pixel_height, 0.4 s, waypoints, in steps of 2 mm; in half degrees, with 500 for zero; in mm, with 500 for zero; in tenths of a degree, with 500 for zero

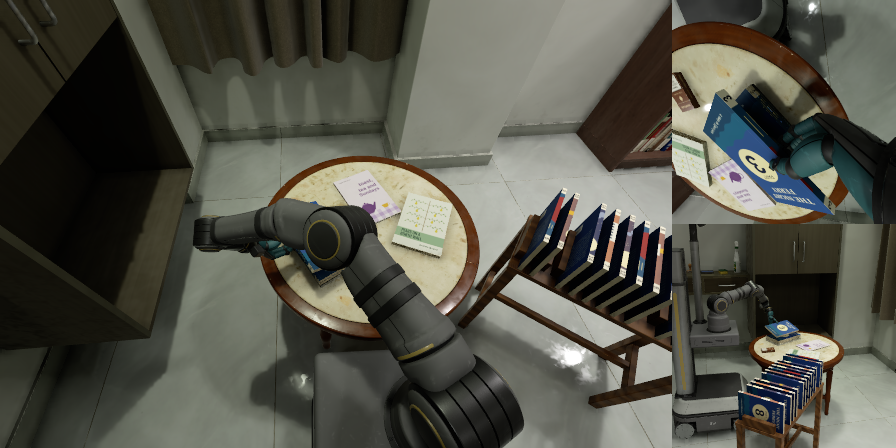R -103 663 447, 82 17 54, -14 99 -11, 6, tips 12 31 105, 20 50 105, 5 49 105. Base. Camera 1233, 0 80 60, 100 0 0

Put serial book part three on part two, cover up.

R294249261491501517494t502522491i498491496m500491496 B500500500
